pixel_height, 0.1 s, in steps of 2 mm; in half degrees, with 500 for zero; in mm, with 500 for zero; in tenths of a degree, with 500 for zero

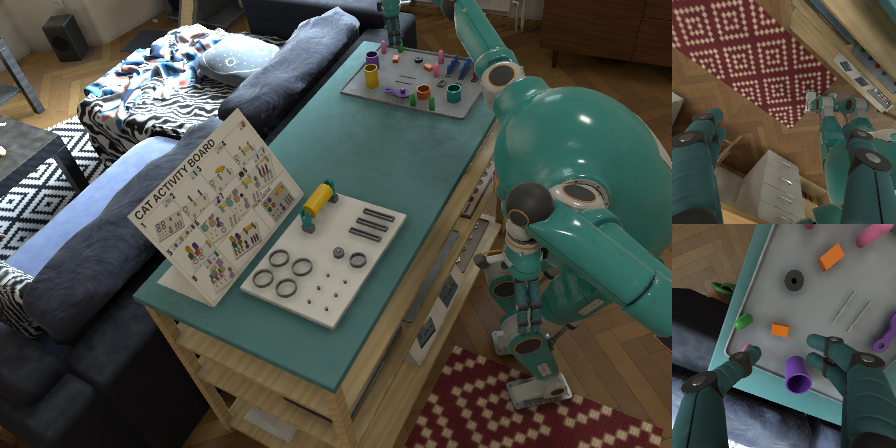R 48 1025 1811, 1 100 -1, 1 -1 -100, 50, tips 0 -34 146, 12 33 147, -12 33 147. L 204 916 648, 0 100 0, -8 0 100, 126, tips 0 75 145, 12 -74 147, -12 -74 147. Base. Camera 1923, -11 72 69, 99 14 0

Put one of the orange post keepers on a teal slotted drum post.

R393039441501497500501t500500500i500500500m500501500 L516293504
